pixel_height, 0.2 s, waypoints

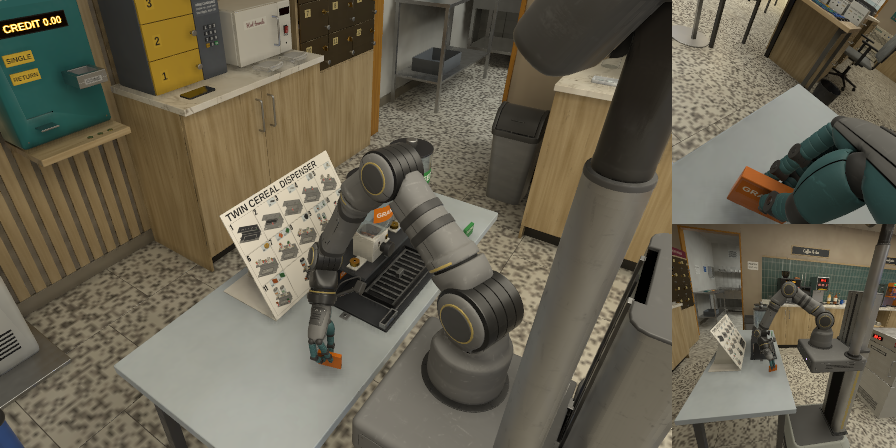R -25 835 690, 23 97 -12, -46 0 -89, 5, tips 12 29 104, 19 45 106, 3 48 105. Base. Camera 887, -1 57 82, 100 1 0

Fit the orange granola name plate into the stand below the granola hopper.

R327347075500500500495t503518493i497487495m500495497 B500500500
